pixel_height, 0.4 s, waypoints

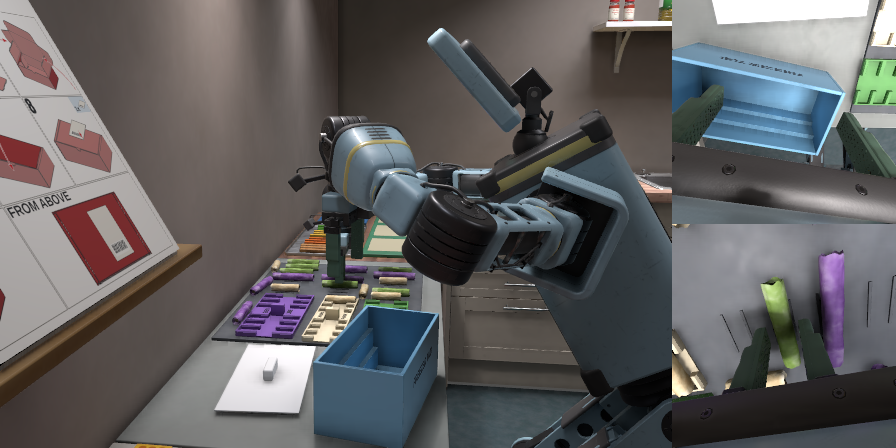R 10 480 1616, 0 100 0, 14 0 99, 29. L 17 289 1069, 0 100 1, 34 0 94, 110. Base. Camera 519, 0 21 98, 100 0 0

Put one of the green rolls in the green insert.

R339281024500500500500 B500500500
